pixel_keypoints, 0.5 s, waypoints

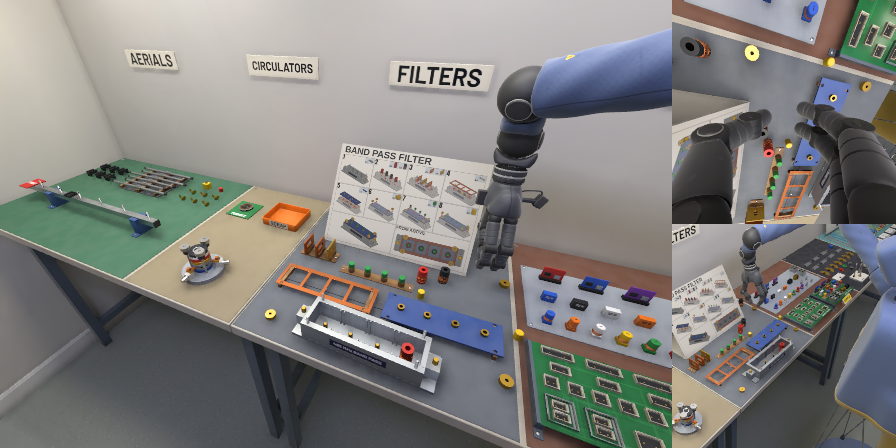R 346 73 687, -5 91 40, -23 38 -89, 31, tips 0 -28 177, 15 26 178, -15 26 178. Camera 577, 0 -82 -57

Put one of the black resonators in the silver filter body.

R690451594672514581666520609t500500500i500500500m500500500
